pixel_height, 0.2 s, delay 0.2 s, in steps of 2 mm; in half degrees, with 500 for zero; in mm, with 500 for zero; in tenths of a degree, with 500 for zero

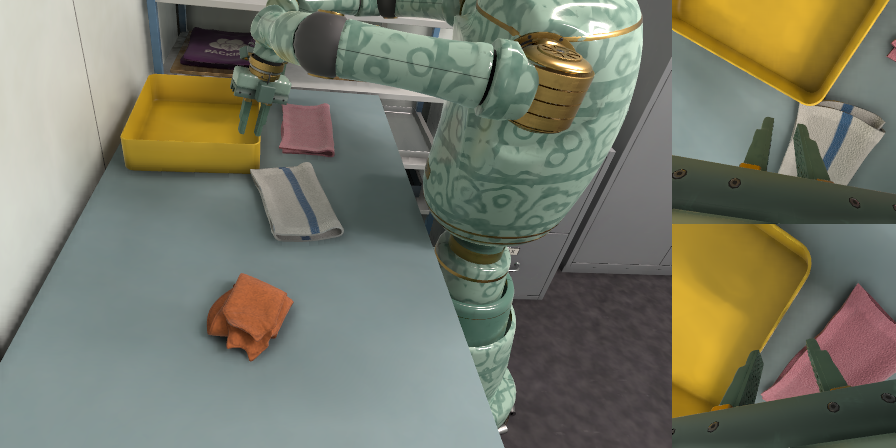R -120 529 1293, -13 99 -10, 62 15 77, 50. L -130 501 983, -21 97 -9, 91 23 34, 24. Base. Camera 1431, 6 60 80, 99 -11 0

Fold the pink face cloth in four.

R300087438504438495500 L249127465 B500500500
